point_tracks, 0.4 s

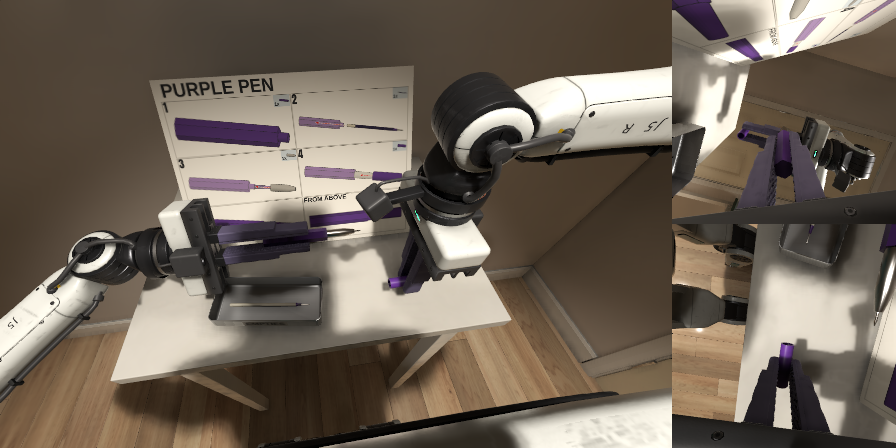R 115 86 411, 0 64 77, -15 -76 64, 14. L -51 19 378, 99 -11 9, -6 -90 -44, 15. Base. Head -8 50. Camera 433, 0 -64 -77
0: (429.8, 229.9, 0.319)
1: (412.3, 288.0, 0.400)
2: (404.9, 268.3, 0.422)
10: (213.2, 245.7, 0.368)
11: (298.0, 225.0, 0.371)
12: (300.9, 246.6, 0.386)
base: (0.000, 0.000, 0.000)
head: (-0.139, 0.874)

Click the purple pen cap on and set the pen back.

0: (409.1, 162.4, 0.297)
1: (394.4, 237.0, 0.379)
2: (389.0, 222.0, 0.398)
10: (213.1, 245.6, 0.368)
11: (298.1, 227.1, 0.373)
12: (300.5, 244.5, 0.385)
